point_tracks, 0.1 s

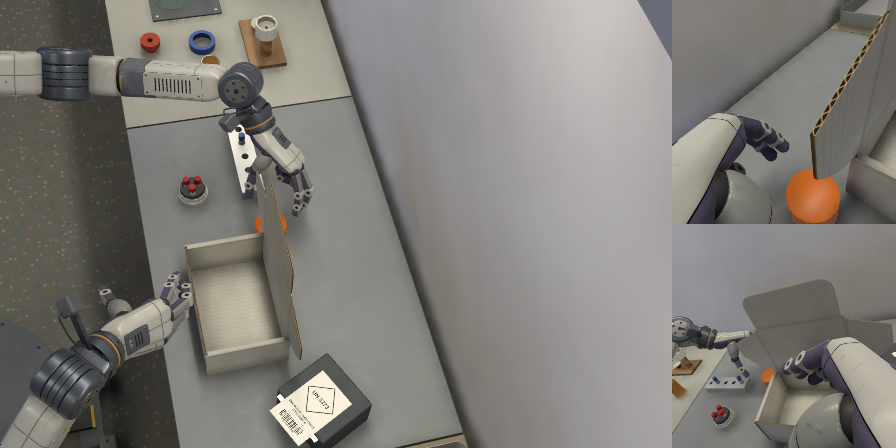R -290 94 1350, -22 -44 87, 97 -13 18, 96, tips 15 -10 124, 21 99 126, 4 104 126, -12 105 122, -28 103 103. L -116 -45 1682, -22 83 52, -94 -32 11, 80, tips 15 0 124, 24 -95 126, 6 -94 125, -10 -40 66, -22 -39 60. Camera 1503, 8 -52 -85
0: (144.3, 329.3, 1.245)
1: (101.6, 291.4, 1.339)
2: (180.2, 280.0, 1.360)
3: (0.015, -0.010, 0.124)
4: (0.021, 0.099, 0.126)
5: (0.004, 0.104, 0.126)
6: (-0.012, 0.105, 0.122)
7: (-0.028, 0.103, 0.103)
10: (284.8, 142.4, 1.620)
11: (247.7, 190.3, 1.687)
12: (297.8, 207.0, 1.677)
13: (0.015, 0.000, 0.124)
14: (0.024, -0.095, 0.126)
15: (0.006, -0.094, 0.125)
16: (-0.010, -0.040, 0.066)
17: (-0.022, -0.039, 0.060)

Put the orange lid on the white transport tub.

0: (144.0, 329.0, 1.245)
1: (101.3, 291.2, 1.339)
2: (179.9, 279.8, 1.360)
4: (0.021, 0.104, 0.125)
5: (0.004, 0.105, 0.125)
6: (-0.013, 0.105, 0.122)
10: (288.7, 144.1, 1.619)
11: (251.0, 190.2, 1.689)
12: (300.4, 208.6, 1.677)
14: (0.024, -0.095, 0.125)
16: (-0.010, -0.040, 0.067)
17: (-0.021, -0.039, 0.060)
